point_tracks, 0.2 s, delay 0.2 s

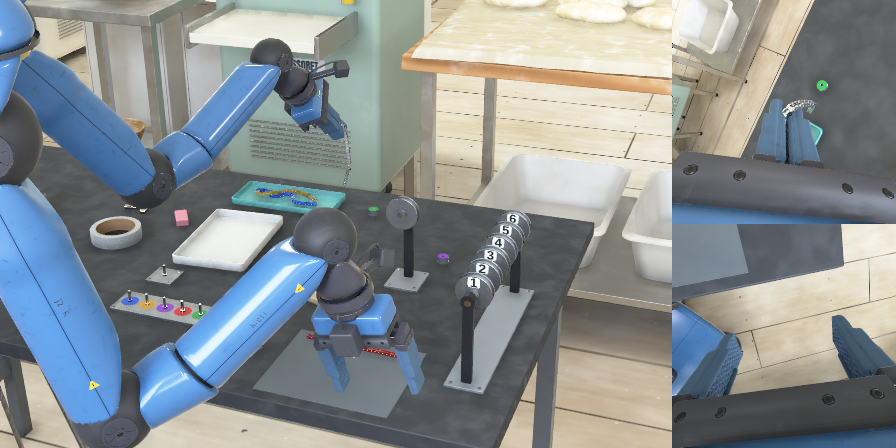R 54 199 1372, 30 81 50, 89 -5 -45, 94. L 3 -178 2017, 51 48 71, -4 84 -54, 6. Base. Camera 890, -3 -90 -43
0: (349.7, 305.8, 1.312)
1: (337.3, 377.6, 1.398)
2: (418.2, 379.2, 1.346)
10: (302.5, 92.6, 1.932)
11: (336.2, 134.4, 2.010)
12: (336.8, 123.2, 2.024)
base: (0.000, 0.000, 0.000)

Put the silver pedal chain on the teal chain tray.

0: (349.8, 306.0, 1.312)
1: (337.4, 377.7, 1.398)
2: (418.2, 379.3, 1.346)
10: (283.0, 98.0, 1.971)
11: (312.7, 135.3, 2.060)
12: (313.1, 126.4, 2.070)
